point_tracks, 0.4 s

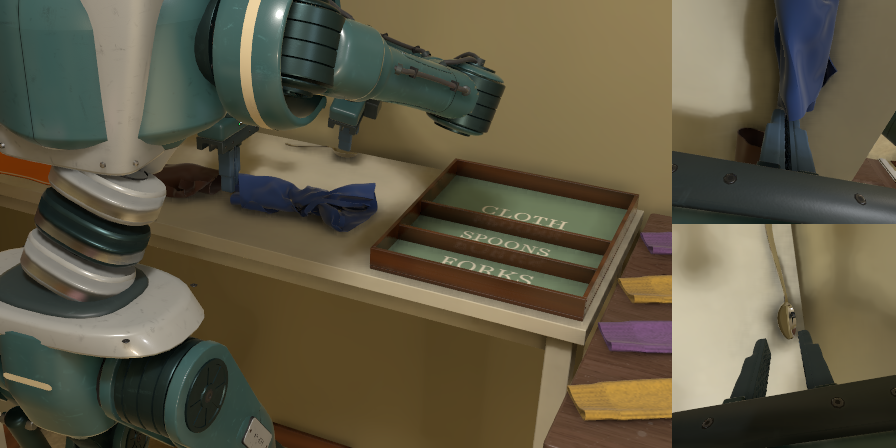R 22 -150 1716, -7 56 83, 34 -77 54, 30. L -168 -65 1607, -2 89 45, -43 40 -81, 2. Base. Camera 719, 1 -89 -46
0: (353.8, 86.9, 1.616)
1: (343.1, 144.9, 1.702)
2: (352.9, 123.8, 1.729)
10: (226.7, 110.3, 1.553)
11: (225.5, 184.3, 1.598)
12: (232.7, 179.1, 1.616)
base: (0.000, 0.000, 0.000)

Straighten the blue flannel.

0: (354.9, 86.2, 1.610)
1: (344.2, 144.6, 1.696)
2: (354.0, 123.4, 1.723)
10: (226.7, 110.3, 1.553)
11: (225.8, 184.0, 1.599)
12: (232.3, 179.3, 1.615)
